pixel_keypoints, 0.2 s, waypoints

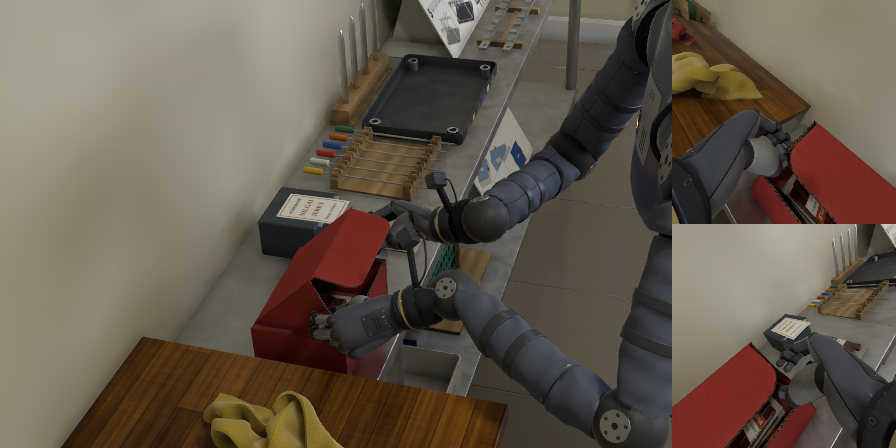R 46 33 1837, -81 55 19, -19 -55 81, 23, tips 15 27 124, 24 66 126, 6 65 125, -10 40 63, -21 40 57. L -21 143 1678, -54 6 84, 75 -41 51, 2, tips 15 -37 124, 23 -55 125, 7 -53 124, -10 -43 56, -22 -42 51. Camera 1182, -7 -82 -57

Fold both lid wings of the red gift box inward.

R585468500528538501524518499t500500500i500499499m500500500r500500502l500500502 L528642501490638501481646503t501484495i497512495m499501500r500500500l500500500
